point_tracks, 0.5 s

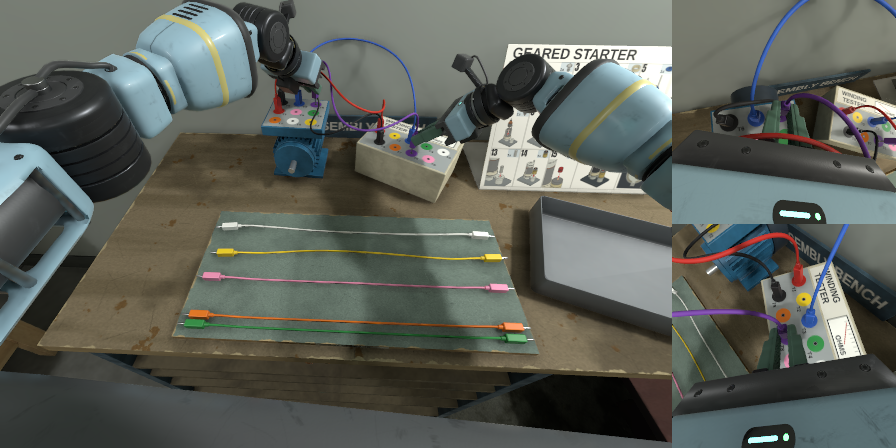R 180 -186 618, -58 15 80, 55 -64 53, 11. L -53 -309 651, 32 -4 95, 89 34 -29, 11. Base. Camera 1348, 0 -63 -77
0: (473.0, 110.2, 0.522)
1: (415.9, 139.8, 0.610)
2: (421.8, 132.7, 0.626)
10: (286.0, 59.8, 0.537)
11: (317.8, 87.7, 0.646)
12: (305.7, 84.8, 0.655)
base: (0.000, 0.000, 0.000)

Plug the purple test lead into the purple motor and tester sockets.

0: (468.3, 120.1, 0.540)
1: (414.9, 146.7, 0.630)
2: (418.6, 142.1, 0.641)
10: (288.0, 71.5, 0.554)
11: (316.3, 97.1, 0.665)
12: (308.8, 95.2, 0.671)
